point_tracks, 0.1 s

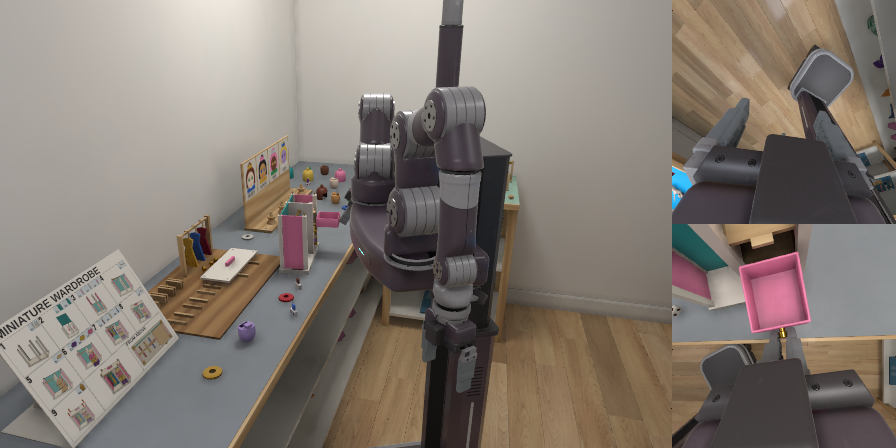R 31 -17 1959, -50 77 40, 15 -38 91, 11. L 216 286 1037, 0 92 38, -48 -33 81, 94. Base. Camera 867, -1 -93 -38
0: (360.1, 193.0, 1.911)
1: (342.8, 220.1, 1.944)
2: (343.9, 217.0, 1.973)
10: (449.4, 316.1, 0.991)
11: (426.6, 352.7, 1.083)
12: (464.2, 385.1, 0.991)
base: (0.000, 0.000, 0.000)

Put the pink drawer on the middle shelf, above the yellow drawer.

0: (353.7, 193.0, 1.914)
1: (336.8, 219.5, 1.953)
2: (337.5, 217.5, 1.971)
10: (449.2, 316.1, 0.991)
11: (426.4, 352.7, 1.083)
12: (464.1, 385.1, 0.991)
